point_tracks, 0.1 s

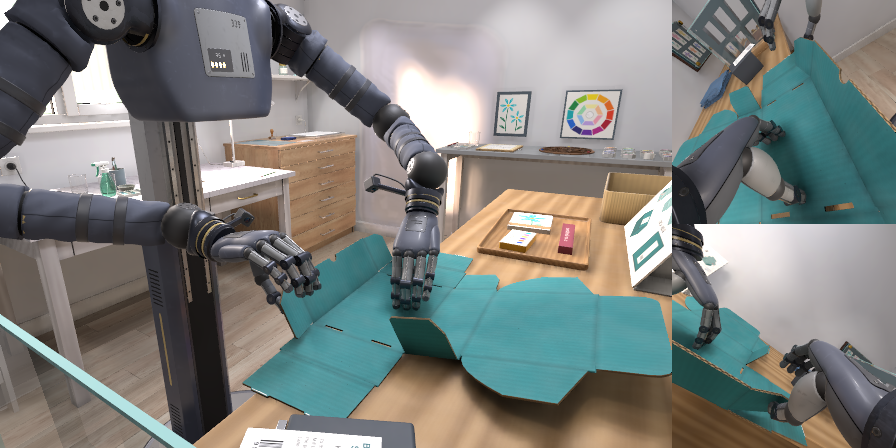R -56 100 592, 58 80 -12, 62 -54 -57, 54, tips 13 12 124, 21 80 125, 4 80 125, -13 81 122, -27 83 109. L 124 116 737, 2 96 28, 34 -27 90, 87, tips 15 4 125, 21 -98 126, 3 -99 124, -12 -99 122, -28 -100 105. Base. Camera 1195, -2 -96 -29
0: (249.2, 225.3, 0.607)
1: (281.8, 303.7, 0.613)
2: (310.8, 281.1, 0.571)
3: (0.013, 0.012, 0.124)
4: (0.021, 0.080, 0.125)
5: (0.004, 0.080, 0.125)
6: (-0.013, 0.081, 0.122)
7: (-0.027, 0.083, 0.109)
10: (406.5, 223.3, 0.703)
11: (409.9, 276.2, 0.785)
12: (398.4, 301.1, 0.689)
13: (0.015, 0.004, 0.125)
14: (0.021, -0.098, 0.126)
15: (0.003, -0.099, 0.124)
16: (-0.012, -0.099, 0.122)
17: (-0.028, -0.100, 0.105)
base: (0.000, 0.000, 0.000)

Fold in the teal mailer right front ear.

0: (270.0, 214.6, 0.608)
1: (302.6, 292.6, 0.615)
2: (332.4, 269.9, 0.573)
3: (0.015, 0.014, 0.125)
4: (0.021, 0.081, 0.125)
6: (-0.012, 0.080, 0.122)
10: (406.8, 230.3, 0.710)
11: (409.7, 281.5, 0.793)
12: (398.1, 307.3, 0.698)
13: (0.015, 0.002, 0.125)
15: (0.004, -0.098, 0.126)
